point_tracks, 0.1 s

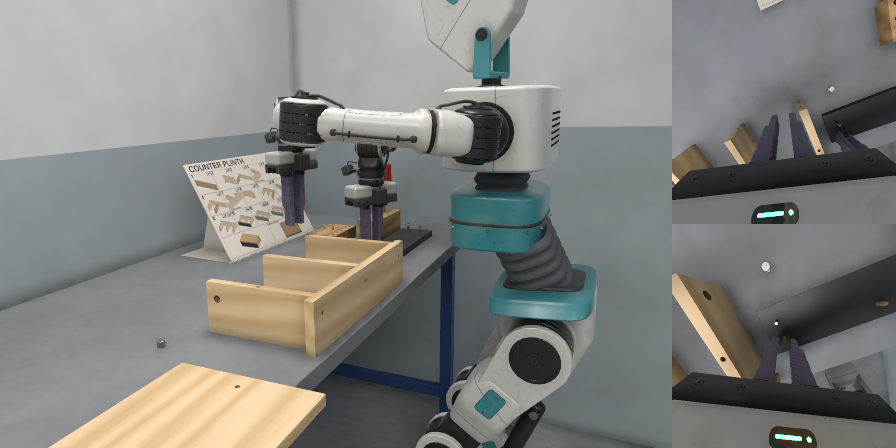R 91 64 1391, 3 98 22, 84 -14 53, 20. L -100 -11 1333, 3 98 22, 66 -18 73, 20. Base. Camera 420, -3 -98 -21
0: (370.3, 201.4, 1.365)
1: (364.6, 249.5, 1.380)
2: (377.3, 246.9, 1.402)
10: (291.3, 168.9, 1.307)
11: (299.5, 216.9, 1.348)
12: (287.6, 219.8, 1.319)
base: (0.000, 0.000, 0.000)

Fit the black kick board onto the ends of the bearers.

0: (370.3, 199.3, 1.364)
1: (364.6, 247.5, 1.379)
2: (377.4, 244.9, 1.400)
10: (291.3, 168.9, 1.307)
11: (299.5, 217.0, 1.348)
12: (287.6, 219.9, 1.319)
